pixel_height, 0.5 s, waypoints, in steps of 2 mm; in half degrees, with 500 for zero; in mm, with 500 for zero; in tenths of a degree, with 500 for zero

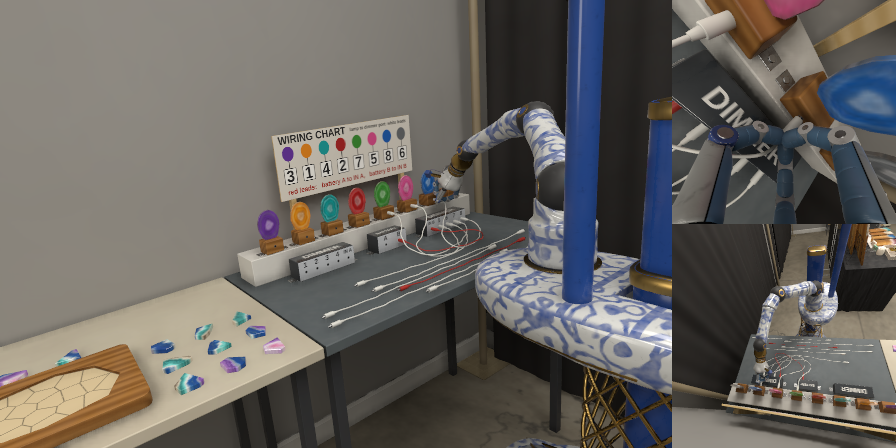R 349 420 1715, -32 78 53, 57 -30 77, 0, tips 0 -8 134, 5 3 131, -8 6 135. Base. Camera 1347, -3 26 96, 99 11 0

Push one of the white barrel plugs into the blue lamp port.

R436199464501500500515t500518483i482489481m524484474 B500500500
